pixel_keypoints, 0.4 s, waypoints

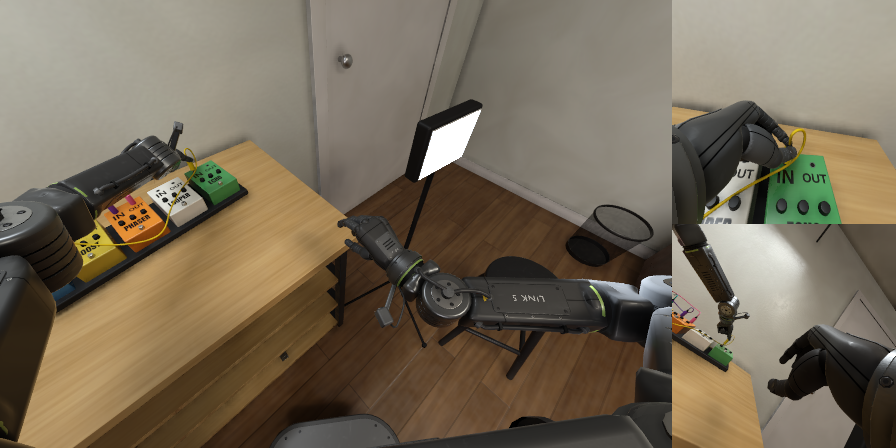R 18 19 505, -54 -11 84, -37 -86 -34, 15, tips 13 20 104, 13 59 106, 5 37 62, -8 34 56, -18 33 50. L -417 -181 739, 25 -4 97, 94 27 -23, 0, tips 14 -31 104, 14 -46 105, 5 -36 61, -8 -34 55, -18 -33 49. Base. Head -6 49. Camera 556, 0 -66 -76

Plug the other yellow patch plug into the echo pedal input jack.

R553529502511523500505503503t500500500i500500500m500500500r500500500l500500500 L315396522357411519351409519t500487495i503515493m500500496r500500497l501500497 B500500500 E499500
